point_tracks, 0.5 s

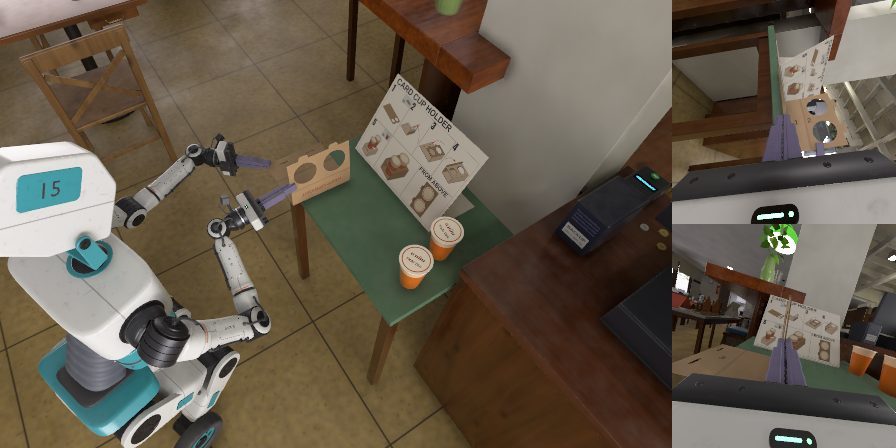R -137 -117 1396, 84 -52 15, 50 64 -58, 1. L -240 -209 1569, 99 14 -8, 1 -56 -83, 1. Base. Camera 1952, 1 -56 -83
0: (257.3, 205.3, 1.378)
1: (289.2, 183.3, 1.402)
2: (292.3, 187.4, 1.390)
10: (232.8, 158.9, 1.579)
11: (265.8, 161.2, 1.561)
12: (266.5, 165.2, 1.578)
base: (0.000, 0.000, 0.000)

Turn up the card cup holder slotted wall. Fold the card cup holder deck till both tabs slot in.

0: (257.1, 204.8, 1.382)
1: (287.9, 183.0, 1.417)
2: (289.9, 183.8, 1.400)
10: (233.0, 158.9, 1.579)
11: (265.9, 161.4, 1.561)
12: (266.6, 165.3, 1.578)
